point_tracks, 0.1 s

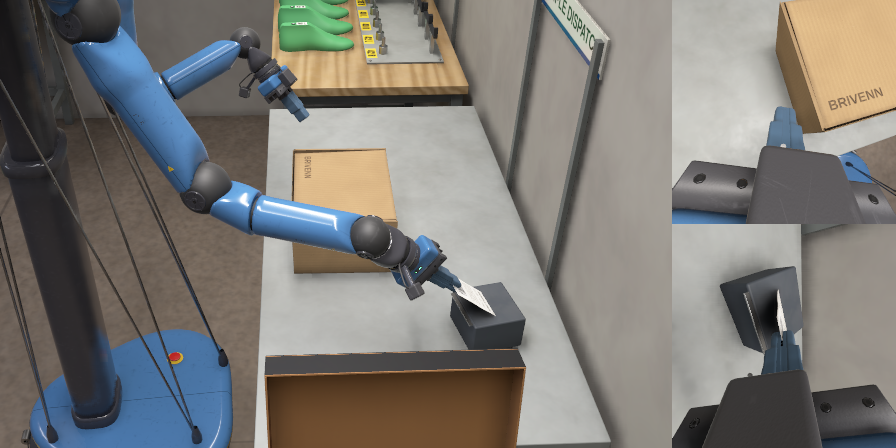R 227 114 1533, 74 41 53, 62 -72 -32, 0. L -85 -273 1966, 61 76 23, -39 54 -75, 0. Base. Camera 1137, 1 -81 -59
0: (408.4, 258.0, 1.469)
1: (447.6, 285.0, 1.536)
2: (454.5, 277.8, 1.530)
10: (270.7, 75.8, 1.939)
11: (299.3, 115.8, 1.959)
12: (302.7, 112.3, 1.974)
base: (0.000, 0.000, 0.000)

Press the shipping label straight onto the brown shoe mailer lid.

0: (403.0, 237.2, 1.459)
1: (442.7, 265.4, 1.526)
2: (449.7, 258.1, 1.519)
